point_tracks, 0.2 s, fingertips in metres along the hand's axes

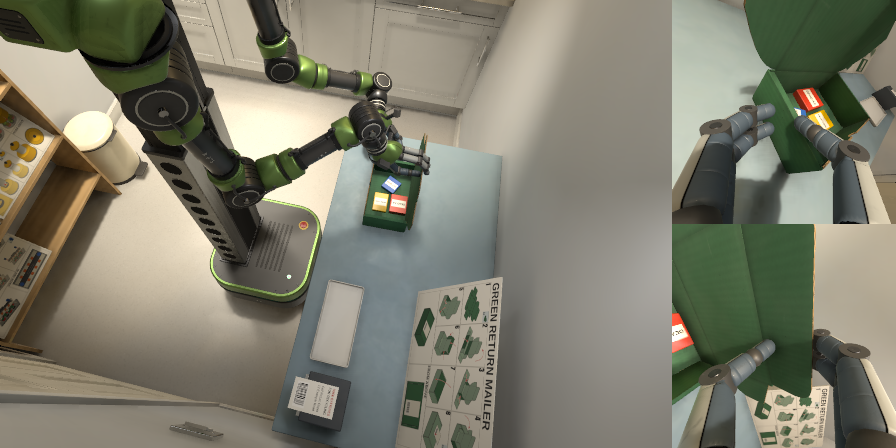R 232 -147 1135, 86 36 37, 47 -27 -84, 21, tips 0 -19 145, 12 19 147, -12 19 146. L 189 -227 1346, 42 90 11, -65 38 -66, 21, tips 0 20 146, 12 -18 147, -12 -18 146. Base. Camera 2105, 1 -41 -91
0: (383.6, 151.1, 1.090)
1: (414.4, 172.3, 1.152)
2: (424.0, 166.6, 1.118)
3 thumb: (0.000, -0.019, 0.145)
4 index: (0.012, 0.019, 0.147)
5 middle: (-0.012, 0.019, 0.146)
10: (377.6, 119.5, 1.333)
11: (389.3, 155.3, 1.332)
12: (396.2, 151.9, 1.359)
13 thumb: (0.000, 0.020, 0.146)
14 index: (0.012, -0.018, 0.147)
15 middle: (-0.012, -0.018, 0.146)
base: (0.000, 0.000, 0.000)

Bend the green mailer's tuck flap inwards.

0: (378.9, 151.7, 1.097)
1: (414.5, 170.0, 1.142)
2: (418.6, 166.9, 1.125)
3 thumb: (0.000, -0.005, 0.140)
4 index: (0.012, 0.007, 0.143)
5 middle: (-0.012, 0.008, 0.143)
10: (377.2, 121.0, 1.336)
11: (390.0, 156.0, 1.343)
12: (394.4, 153.8, 1.360)
13 thumb: (0.000, 0.013, 0.144)
